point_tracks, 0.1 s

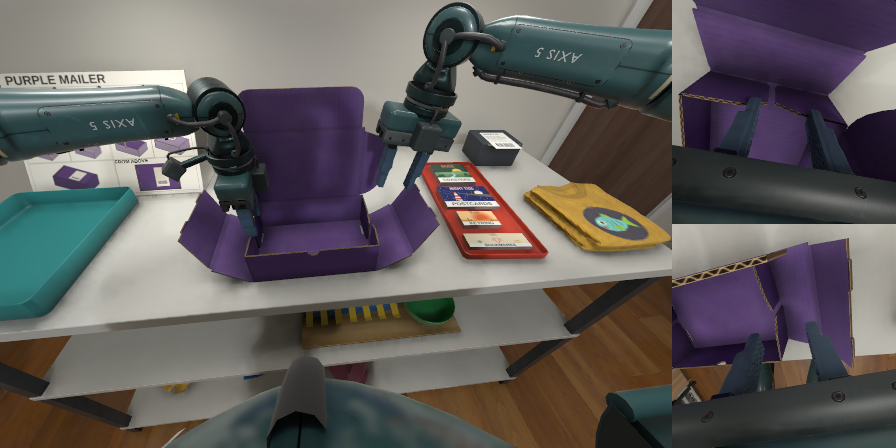R 106 -78 443, -19 73 66, 98 6 21, 43. L -160 -8 477, -1 70 71, -13 -71 70, 45. Base. Head -6 42. Camera 1192, 0 -74 -67
0: (422.7, 110.2, 0.363)
1: (377.9, 177.5, 0.437)
2: (410.5, 180.9, 0.449)
10: (234.1, 164.7, 0.392)
11: (253.3, 207.8, 0.500)
12: (249.7, 231.4, 0.454)
base: (0.000, 0.000, 0.000)
head: (-0.104, 0.734)

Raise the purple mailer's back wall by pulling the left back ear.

0: (459.4, 111.7, 0.371)
1: (406.6, 175.7, 0.444)
2: (437.2, 180.4, 0.459)
10: (236.4, 171.3, 0.402)
11: (254.6, 213.2, 0.509)
12: (251.0, 236.5, 0.462)
